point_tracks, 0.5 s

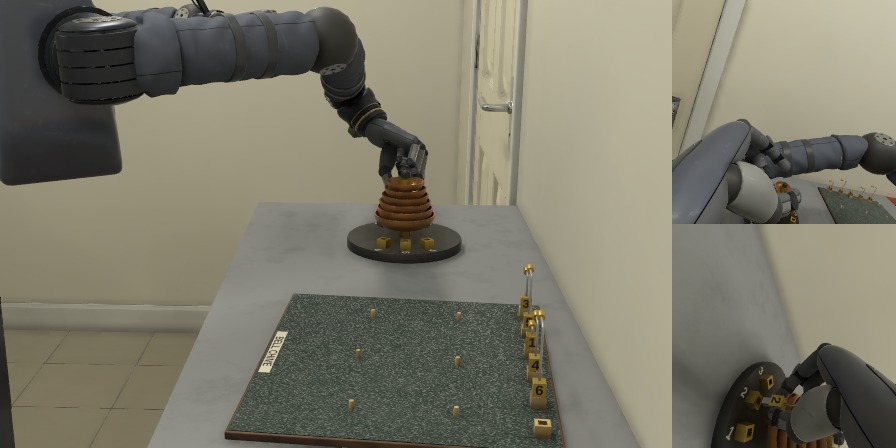R 115 -46 1646, -3 94 -35, 100 1 -5, 2, tips 15 34 124, 16 58 126, 6 45 63, -10 42 56, -22 41 51. L -113 -305 1655, 31 59 -75, -93 37 -9, 11, tips 15 -28 124, 15 -65 126, 6 -43 74, -10 -40 67, -21 -39 59. Base. Camera 491, 0 -96 -29
0: (403.2, 132.0, 1.688)
1: (396.5, 195.9, 1.647)
2: (409.5, 196.0, 1.646)
3: (0.015, 0.034, 0.124)
4: (0.016, 0.058, 0.126)
5: (0.006, 0.045, 0.063)
6: (-0.010, 0.042, 0.056)
7: (-0.022, 0.041, 0.051)
10: (251.8, 13.7, 1.744)
11: (260.3, 47.3, 1.653)
12: (277.4, 40.9, 1.656)
13: (0.015, -0.028, 0.124)
14: (0.015, -0.065, 0.126)
15: (0.006, -0.043, 0.074)
16: (-0.010, -0.040, 0.067)
17: (-0.021, -0.039, 0.059)
base: (0.000, 0.000, 0.000)

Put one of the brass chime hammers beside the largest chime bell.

0: (401.6, 136.8, 1.689)
1: (396.4, 201.2, 1.649)
2: (408.2, 201.1, 1.648)
3: (0.017, 0.048, 0.120)
4: (0.018, 0.044, 0.120)
5: (0.006, 0.045, 0.062)
6: (-0.011, 0.042, 0.056)
10: (252.1, 13.6, 1.743)
11: (260.4, 47.3, 1.652)
12: (277.7, 40.8, 1.655)
13: (0.015, -0.029, 0.124)
14: (0.015, -0.065, 0.125)
15: (0.006, -0.044, 0.074)
16: (-0.010, -0.040, 0.066)
